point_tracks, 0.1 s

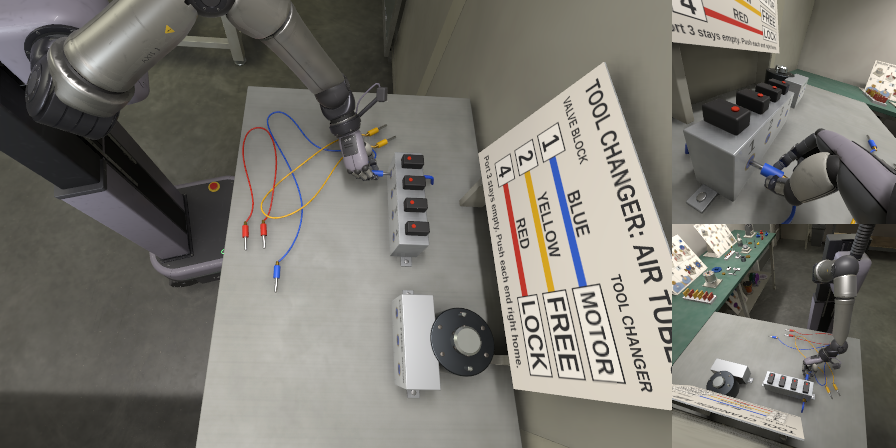R 87 -115 751, 51 34 79, -7 93 -36, 2, tips 13 27 104, 13 48 105, 5 37 55, -8 30 54. Base. Camera 705, 5 -35 -93
0: (347.9, 143.9, 0.656)
1: (373.9, 167.6, 0.754)
2: (373.7, 176.3, 0.747)
3: (0.013, 0.027, 0.104)
4: (0.013, 0.048, 0.105)
5: (0.005, 0.037, 0.055)
6: (-0.008, 0.030, 0.054)
base: (0.000, 0.000, 0.000)

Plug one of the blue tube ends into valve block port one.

0: (352.4, 143.9, 0.656)
1: (377.8, 168.0, 0.754)
2: (377.7, 175.8, 0.747)
3: (0.015, 0.049, 0.096)
4: (0.017, 0.027, 0.096)
5: (0.005, 0.037, 0.056)
